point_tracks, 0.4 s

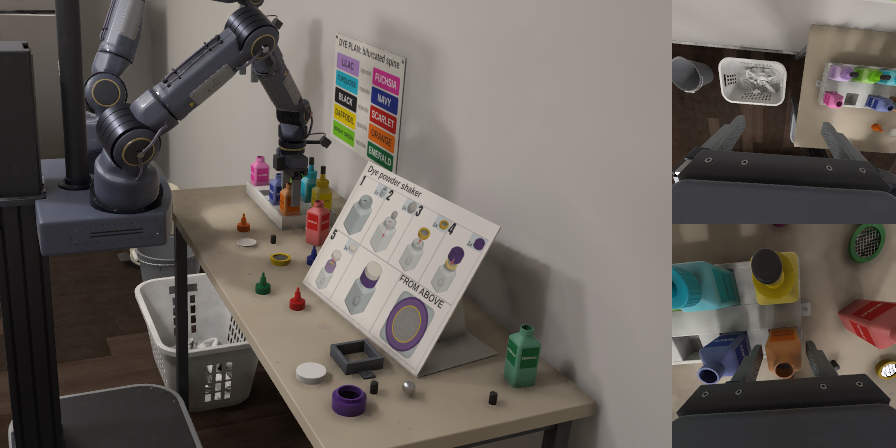R -117 -68 2026, -6 93 35, 39 35 -85, 61. L -255 -436 2305, -6 93 36, 39 35 -85, 110. Base. Camera 1582, 6 -93 -36
0: (291.1, 151.0, 1.983)
1: (284.1, 191.4, 2.060)
2: (294.9, 201.4, 1.991)
10: (248.3, 31.2, 2.262)
11: (254.1, 77.5, 2.249)
12: (241.1, 69.1, 2.360)
base: (0.000, 0.000, 0.000)

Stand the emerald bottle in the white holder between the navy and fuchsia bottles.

0: (293.9, 130.5, 1.959)
1: (287.3, 171.5, 2.041)
2: (297.6, 182.1, 1.964)
10: (248.2, 31.2, 2.262)
11: (254.1, 77.5, 2.249)
12: (241.1, 69.1, 2.360)
